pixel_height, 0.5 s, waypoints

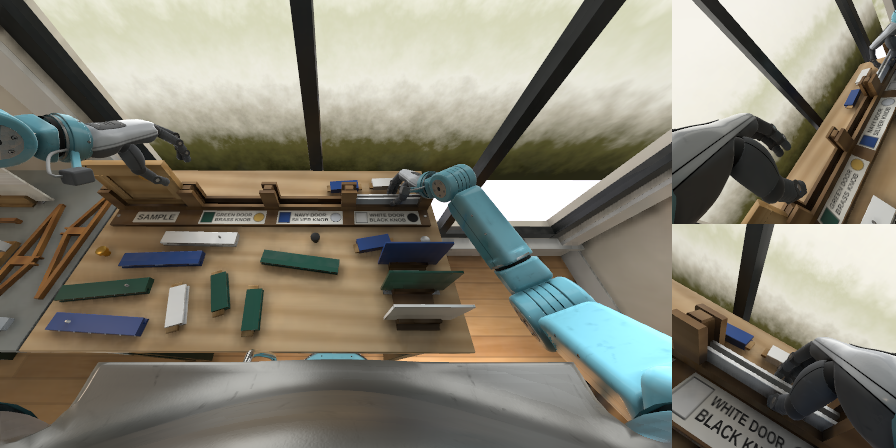R 175 526 452, -30 95 4, 0 -4 100, 16, tips 15 29 124, 24 61 126, 7 60 125. L -338 319 356, 8 98 19, -37 21 -91, 48, tips 15 -15 124, 24 -78 126, 6 -78 125. Base. Head 0 56. Camera 571, 0 83 56, 100 0 0

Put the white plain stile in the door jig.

R393195055499500500508t500496500i500503500m500505500 L172166253500500500499t500500500i500500500m500500500 B500500500
